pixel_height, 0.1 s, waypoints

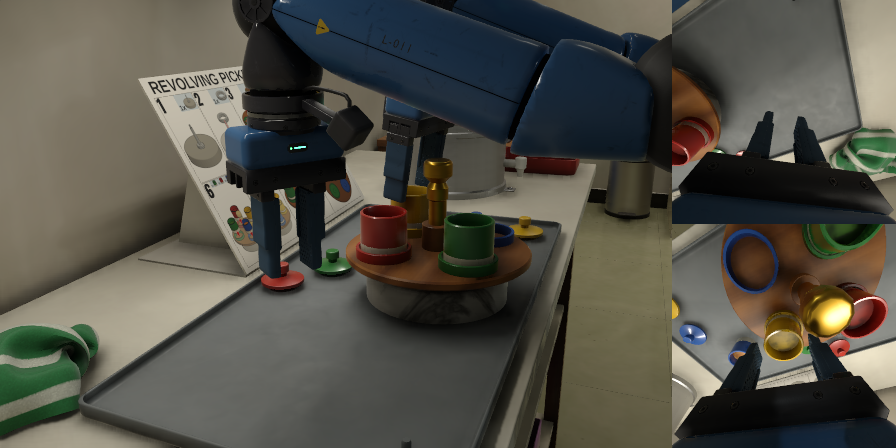R 91 194 771, -11 99 9, -61 1 -79, 66. L -48 203 540, -1 100 2, -87 0 -49, 31. Base. Camera 324, -1 30 95, 100 3 0

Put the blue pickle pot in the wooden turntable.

R406154163500500500500 L299239118507524502500 B500500500
